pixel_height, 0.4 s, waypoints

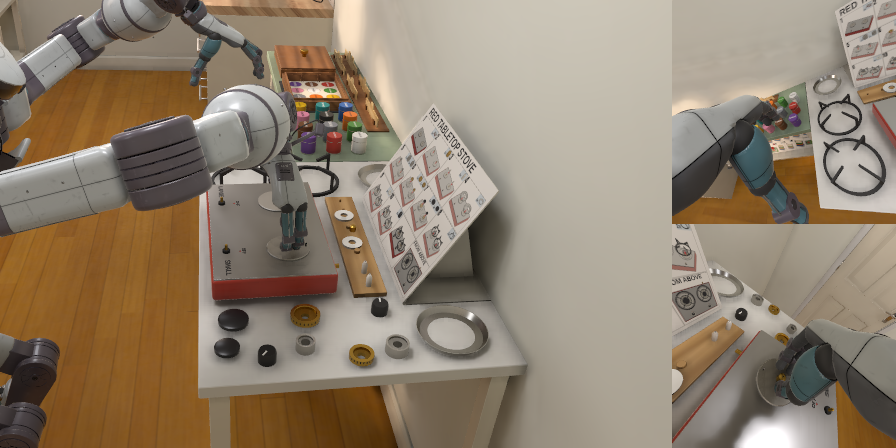R -40 751 1125, 0 100 0, 23 1 -97, 19, tips 21 38 153, 34 77 155, 9 78 154. L -229 600 1595, 1 100 0, -86 1 -50, 119, tips 22 29 142, 30 -145 144, 6 -145 145. Base. Camera 843, 4 53 84, 100 -8 0

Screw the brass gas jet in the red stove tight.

R286235093500387499501t500500500i500500500m500500500 L227078244500500500500t500501500i500500499m500500500 B500500500
